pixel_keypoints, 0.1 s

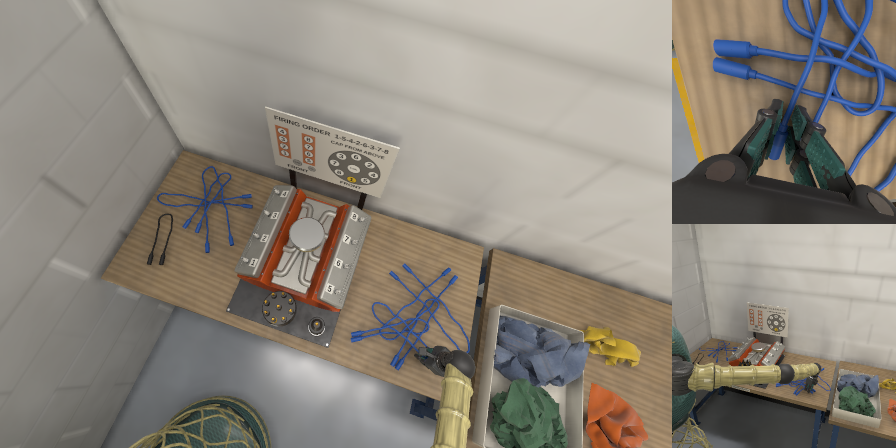R 319 482 1201, -21 26 94, 66 -67 34, 15. Base. Camera 1303, 6 -40 -91

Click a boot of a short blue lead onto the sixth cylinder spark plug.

R606702476587699480590692476 B500500500
